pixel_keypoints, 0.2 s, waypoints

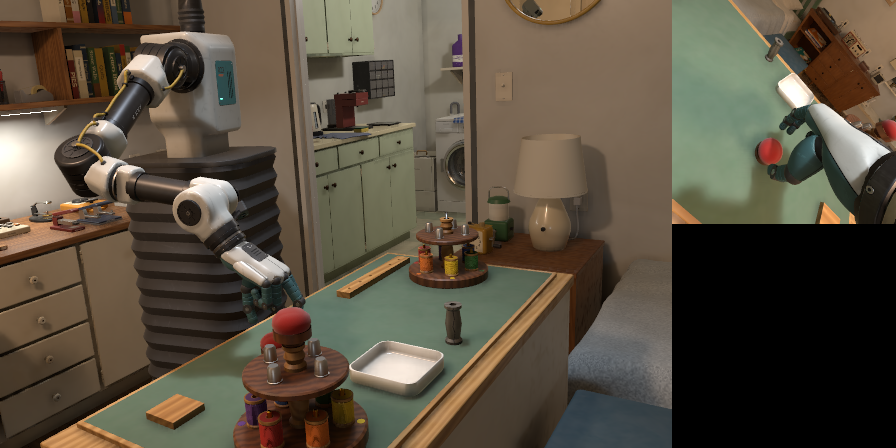R -108 160 1045, 7 97 24, 94 1 -34, 59, tips 15 10 124, 24 84 125, 6 84 125, -10 40 66, -22 39 60. Base. Camera 479, -7 -97 -24

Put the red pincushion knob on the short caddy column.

R429553503415650503457655504t500500500i500500500r500499500l501500500 B500500500
